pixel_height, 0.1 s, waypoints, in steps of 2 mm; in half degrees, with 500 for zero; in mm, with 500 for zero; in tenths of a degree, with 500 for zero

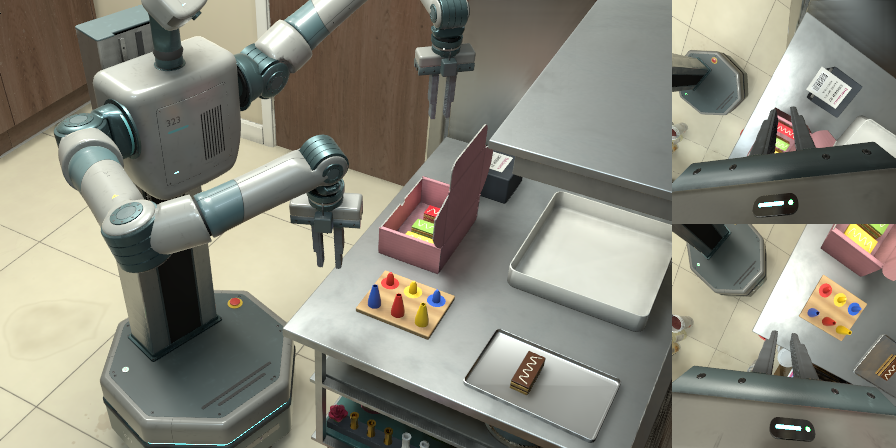R -8 1025 1183, 4 99 13, 99 -2 -14, 24. L 250 969 1655, 1 100 6, 99 -1 17, 24. Base. Camera 2040, 0 62 78, 100 0 0

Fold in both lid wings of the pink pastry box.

R359234515506510498500 L457113545503543501500 B500500499
